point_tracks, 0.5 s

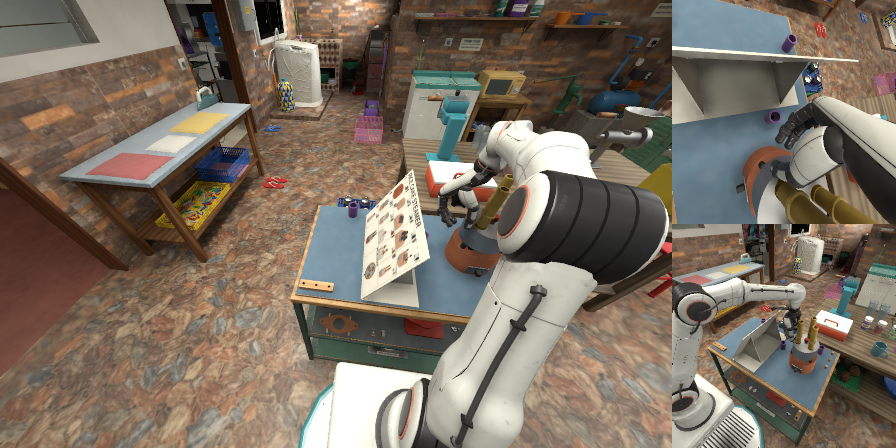R 416 -6 758, 31 85 42, -51 -23 83, 33, tips 22 39 176, 34 94 178, 8 94 178, -14 57 94, -30 55 84. Base. Camera 730, 0 -71 -71
0: (455.1, 188.7, 0.708)
1: (465.8, 223.0, 0.736)
2: (450.6, 219.5, 0.781)
3: (0.022, 0.039, 0.176)
4: (0.034, 0.094, 0.178)
5: (0.008, 0.094, 0.178)
6: (-0.014, 0.057, 0.094)
7: (-0.030, 0.055, 0.084)
base: (0.000, 0.000, 0.000)

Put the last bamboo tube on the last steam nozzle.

0: (451.7, 184.8, 0.694)
1: (462.9, 220.0, 0.722)
2: (447.4, 216.6, 0.767)
3: (0.020, 0.038, 0.177)
